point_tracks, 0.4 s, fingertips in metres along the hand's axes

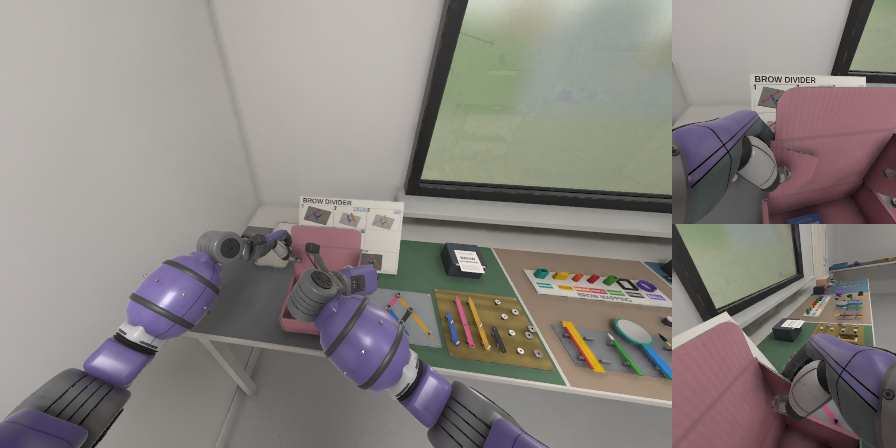R 52 125 589, -5 12 99, 100 -5 6, 14, tips 17 33 124, 21 64 126, 4 61 125, -12 59 121. L -103 95 632, 61 63 48, -5 64 -77, 0, tips 12 -42 122, 20 -57 125, 4 -58 124, -13 -58 122. Base. Camera 635, 0 -77 -64
0: (362.5, 275.9, 0.470)
1: (348.2, 271.0, 0.588)
2: (361.2, 270.2, 0.590)
3 thumb: (0.017, 0.033, 0.124)
4 index: (0.021, 0.064, 0.126)
5 middle: (0.004, 0.061, 0.125)
6 ring: (-0.012, 0.059, 0.121)
10: (266.0, 230.9, 0.575)
11: (297.8, 259.5, 0.625)
12: (299.0, 254.2, 0.640)
13 thumb: (0.012, -0.042, 0.122)
14 index: (0.020, -0.057, 0.125)
15 middle: (0.004, -0.058, 0.124)
16 ring: (-0.013, -0.058, 0.122)
base: (0.000, 0.000, 0.000)

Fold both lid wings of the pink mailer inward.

0: (383.4, 277.2, 0.467)
1: (354.4, 275.6, 0.576)
2: (371.1, 270.5, 0.589)
3 thumb: (0.015, 0.027, 0.125)
4 index: (0.021, 0.069, 0.124)
5 middle: (0.004, 0.067, 0.126)
6 ring: (-0.012, 0.067, 0.121)
10: (266.3, 231.0, 0.575)
11: (298.1, 259.6, 0.625)
12: (299.3, 254.3, 0.640)
13 thumb: (0.013, -0.054, 0.117)
14 index: (0.020, -0.048, 0.122)
15 middle: (0.005, -0.050, 0.120)
16 ring: (-0.012, -0.058, 0.122)
